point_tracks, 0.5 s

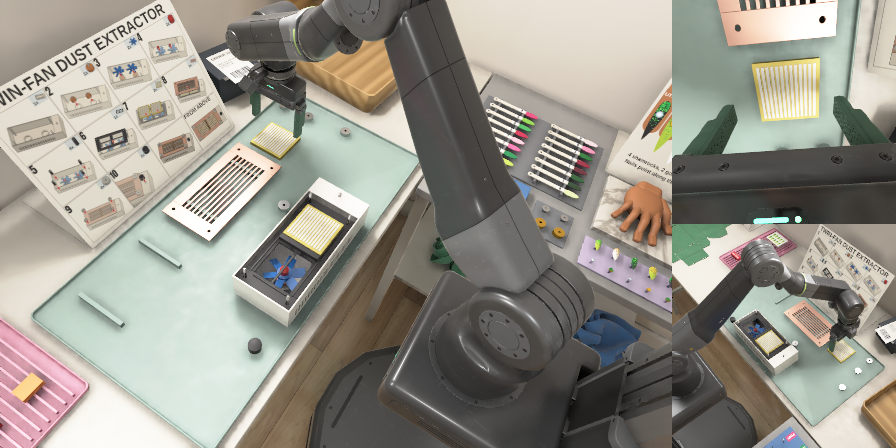R -130 -228 1012, -12 57 81, -85 -49 21, 100. Base. Camera 790, 12 -57 -82
0: (276.9, 74.0, 0.915)
1: (298.4, 131.5, 1.000)
2: (253.8, 107.6, 1.025)
base: (0.000, 0.000, 0.000)

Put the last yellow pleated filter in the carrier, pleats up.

0: (275.7, 72.8, 0.920)
1: (297.1, 130.0, 1.006)
2: (252.8, 106.1, 1.031)
